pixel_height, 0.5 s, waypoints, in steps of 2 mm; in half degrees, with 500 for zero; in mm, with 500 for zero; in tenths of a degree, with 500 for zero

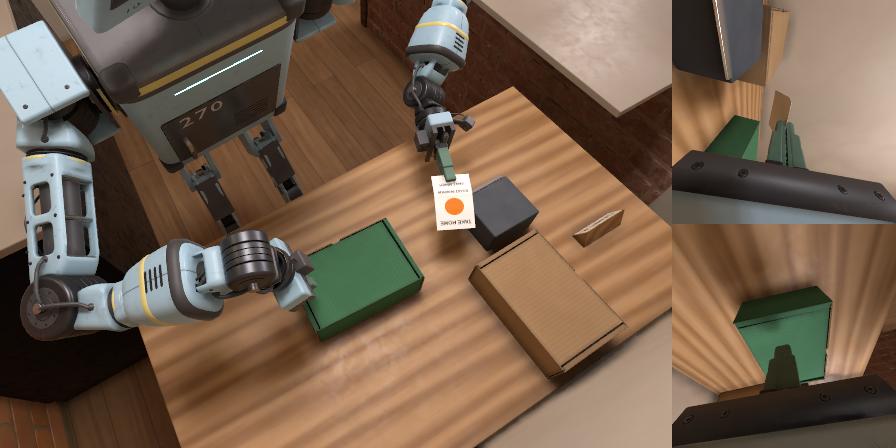R -95 745 277, 30 94 17, -47 -1 88, 0. L 187 737 498, 16 10 -98, 2 -100 -9, 0. Base. Camera 1668, -5 88 47, 100 6 0

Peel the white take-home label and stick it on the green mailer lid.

R308283461 L426198470500547500501 B500500500
